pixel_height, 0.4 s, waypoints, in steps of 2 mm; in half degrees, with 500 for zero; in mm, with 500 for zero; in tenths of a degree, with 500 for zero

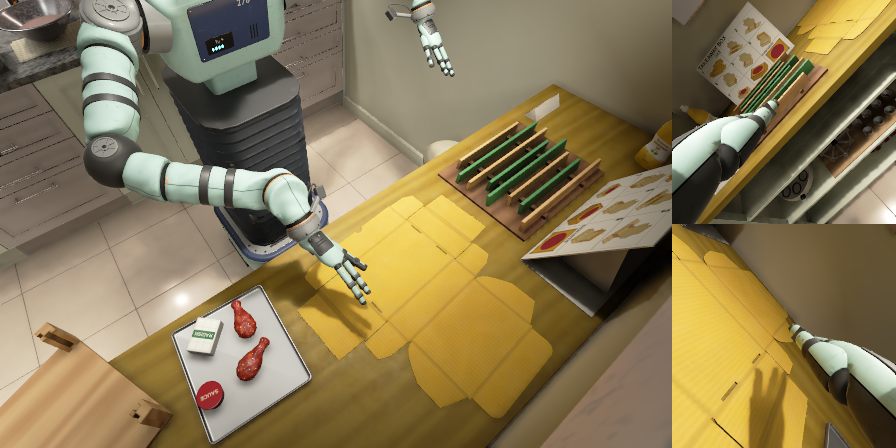R -18 640 323, 11 99 -13, 66 -17 -74, 25, tips 47 87 63, 22 121 81, 3 128 86. L 238 569 940, 0 100 0, -60 0 80, 24, tips 47 -87 62, 22 -121 81, 3 -127 89. Base. Camera 1445, -2 82 57, 100 3 0

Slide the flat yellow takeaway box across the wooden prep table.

R336275401500500500499t500500500i500501499m500499500 L425077434498501499499t499501501i500499499m500498497 B500500500
